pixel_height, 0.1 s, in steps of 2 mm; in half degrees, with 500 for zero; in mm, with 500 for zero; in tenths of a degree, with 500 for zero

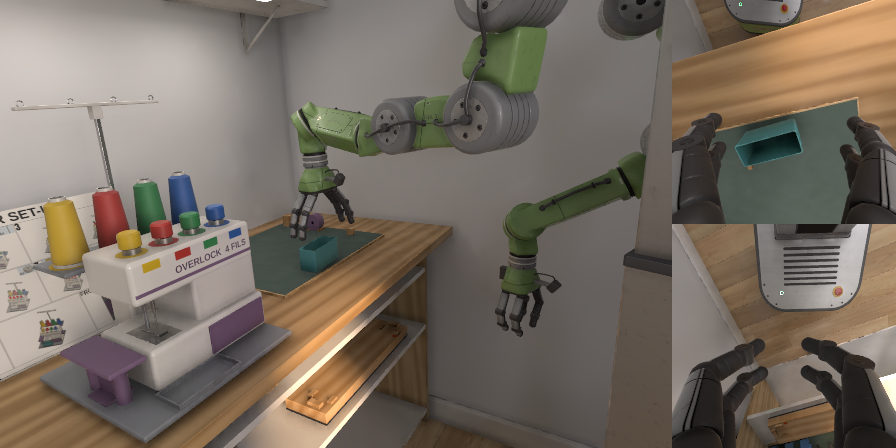R 402 549 951, 0 100 0, -80 0 -60, 40, tips 18 -28 146, 18 28 147, -18 28 147, -18 -28 147. L -52 303 1048, 4 100 0, -75 3 -66, 126, tips 18 77 144, 18 -77 145, -18 -77 145, -18 77 145. Base. Camera 1236, -2 27 96, 100 7 0

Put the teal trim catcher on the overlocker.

R518323343500500500501i500500500m500500500r500500500 L320224464500480503500t500500500i500499500m500499500r500501500
